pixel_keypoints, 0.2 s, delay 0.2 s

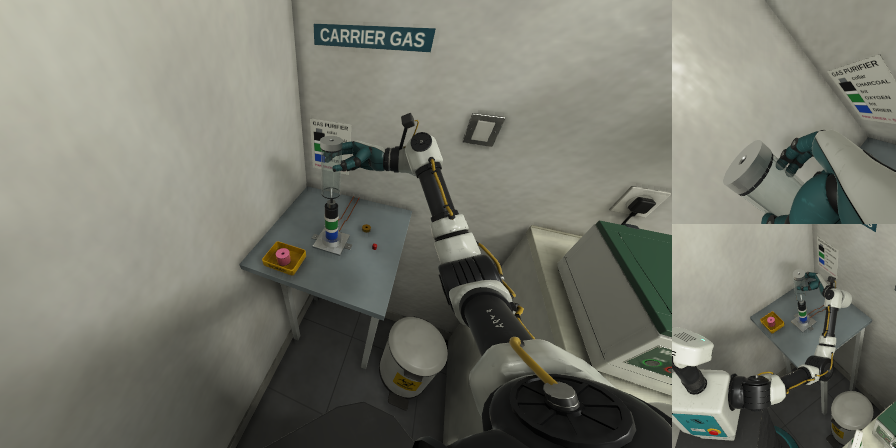R -8 -165 653, -92 37 -13, -35 -63 70, 48, tips 15 13 124, 24 77 126, 6 77 126, -10 43 56, -22 42 51. Base. Head -25 40. Camera 618, 1 -74 -67

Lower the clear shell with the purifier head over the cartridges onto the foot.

R534412556499442569493427551t502520497i498491499m500489498r500500500l500500500 B500500500 E501500
